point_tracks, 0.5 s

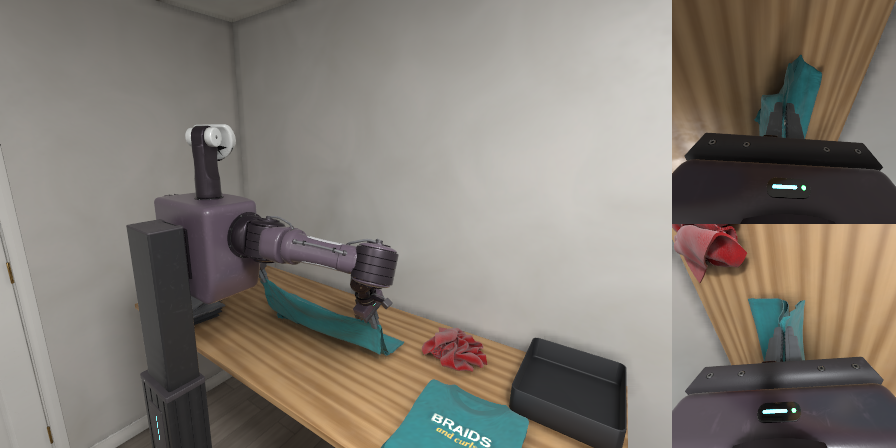R 135 345 1199, 27 82 51, -60 55 -57, 3. L -325 251 1586, 26 82 50, 60 -55 58, 4. Base. Camera 779, 0 -97 -24
0: (366.5, 298.3, 1.138)
1: (375.9, 320.6, 1.206)
2: (372.3, 325.4, 1.192)
10: (253.8, 257.6, 1.526)
11: (265.6, 276.3, 1.593)
12: (261.7, 279.7, 1.579)
base: (0.000, 0.000, 0.000)

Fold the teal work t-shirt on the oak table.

0: (365.3, 300.8, 1.135)
1: (374.8, 323.1, 1.202)
2: (371.7, 327.3, 1.191)
10: (252.1, 259.6, 1.522)
11: (264.6, 277.7, 1.591)
12: (260.4, 281.5, 1.576)
